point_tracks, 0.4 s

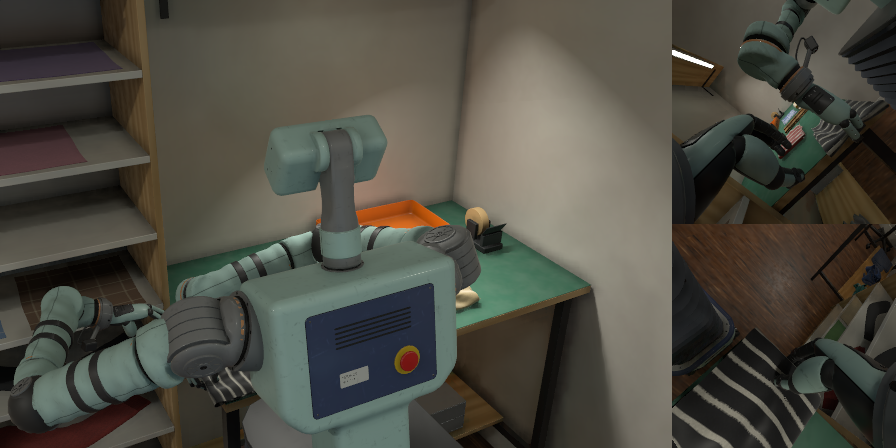R -252 322 1594, 48 63 61, -74 67 -11, 3, tips 13 43 103, 18 58 105, 4 59 105. L -377 236 1591, 40 70 60, -78 60 -18, 30, tips 13 -18 105, 18 -60 106, 4 -60 105. Base. Camera 1013, 2 -90 -44
0: (180.2, 346.6, 1.521)
1: (218.9, 373.1, 1.595)
2: (210.5, 380.8, 1.593)
3: (0.013, 0.043, 0.103)
4: (0.018, 0.058, 0.105)
5: (0.004, 0.059, 0.105)
10: (122.4, 299.1, 1.519)
11: (145.0, 343.1, 1.587)
12: (164.6, 328.3, 1.596)
13: (0.013, -0.018, 0.105)
14: (0.018, -0.060, 0.106)
15: (0.004, -0.060, 0.105)
base: (0.000, 0.000, 0.000)

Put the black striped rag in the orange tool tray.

0: (178.3, 347.7, 1.519)
1: (217.0, 374.4, 1.594)
2: (209.8, 381.0, 1.592)
3: (0.014, 0.047, 0.101)
4: (0.017, 0.054, 0.104)
5: (0.004, 0.056, 0.105)
10: (122.4, 299.1, 1.520)
11: (145.0, 343.2, 1.587)
12: (164.6, 328.3, 1.596)
15: (0.004, -0.061, 0.106)
